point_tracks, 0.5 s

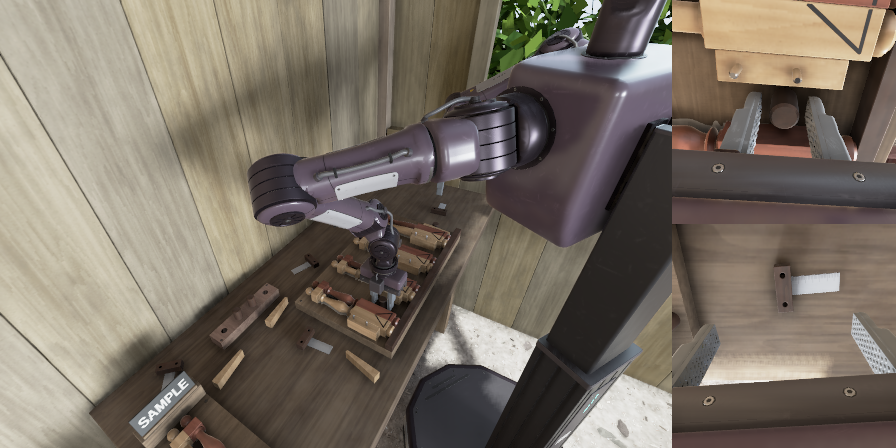R 396 -147 1206, 5 81 59, 48 -54 69, 110. L 126 209 886, 7 80 59, 82 29 -49, 36. Base. Camera 1546, -6 -81 -59
0: (447.7, 152.6, 1.135)
1: (438.1, 191.3, 1.160)
2: (447.1, 175.4, 1.251)
10: (382.4, 268.3, 0.815)
11: (390.9, 304.6, 0.872)
12: (372.4, 296.2, 0.899)
base: (0.000, 0.000, 0.000)

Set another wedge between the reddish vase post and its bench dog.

0: (447.7, 152.7, 1.135)
1: (438.1, 191.4, 1.161)
2: (447.0, 175.4, 1.251)
10: (382.5, 264.1, 0.806)
11: (391.2, 301.0, 0.864)
12: (372.4, 292.7, 0.891)
